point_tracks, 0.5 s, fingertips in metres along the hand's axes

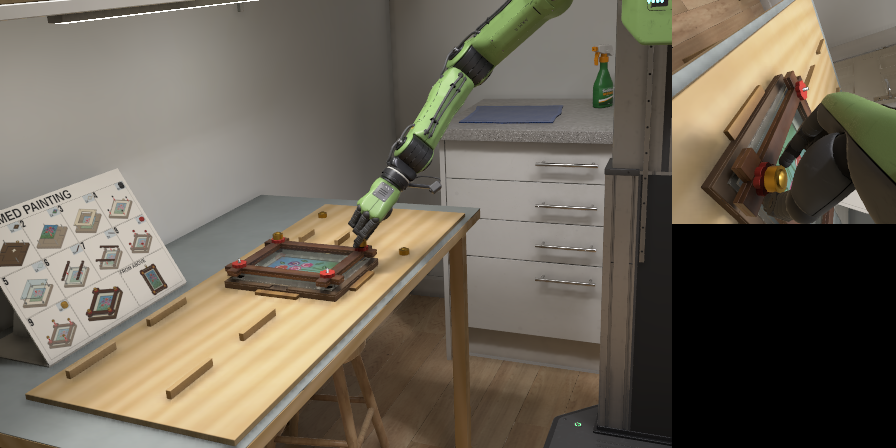R 57 34 1764, -41 76 50, -45 30 -84, 17, tips 15 25 125, 15 69 126, 6 44 69, -10 40 64. Base. Camera 648, -7 -95 -30
0: (384.7, 196.2, 1.705)
1: (364.2, 235.8, 1.780)
2: (357.3, 241.1, 1.749)
3 thumb: (0.015, 0.025, 0.125)
4 index: (0.015, 0.069, 0.126)
5 middle: (0.006, 0.044, 0.069)
6 ring: (-0.010, 0.040, 0.064)
base: (0.000, 0.000, 0.000)

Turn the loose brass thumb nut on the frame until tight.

0: (395.4, 198.0, 1.745)
1: (359.9, 236.6, 1.784)
2: (361.7, 241.6, 1.749)
3 thumb: (0.014, 0.025, 0.125)
5 middle: (0.006, 0.044, 0.073)
6 ring: (-0.010, 0.040, 0.066)
